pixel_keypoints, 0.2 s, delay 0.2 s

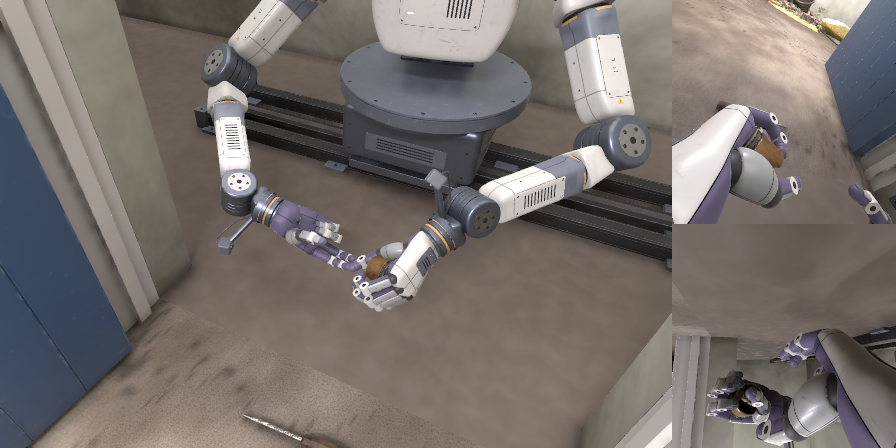R -3 50 839, 69 25 -68, 54 45 71, 78, tips 15 0 125, 24 93 125, 6 93 125, -10 40 66, -21 39 59. L 29 87 776, -88 23 42, 15 -70 69, 15, tips 13 -24 125, 22 -52 99, 3 -58 116, -12 -51 94, -24 -54 100. Base. Camera 746, 1 -74 -67

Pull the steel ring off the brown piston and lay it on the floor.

R456513500481522498513557502t500500500m500501500r500500500l500500500 L586557500517570493516584507t501489498i500501499m500501500r500503497l498477505 B500500500
